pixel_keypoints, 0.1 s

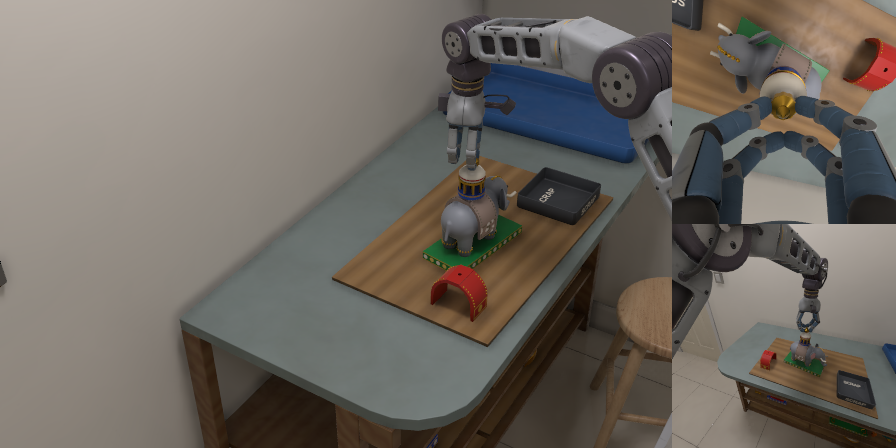R 251 -129 1730, 4 81 58, -26 57 -78, 18, tips 19 -17 146, 18 17 146, -18 5 142, -18 -6 142. Base. Camera 1131, -5 -82 -58

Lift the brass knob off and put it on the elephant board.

R629321496624398493627407499t500519491i500472487m500484492r500514492 B500500500
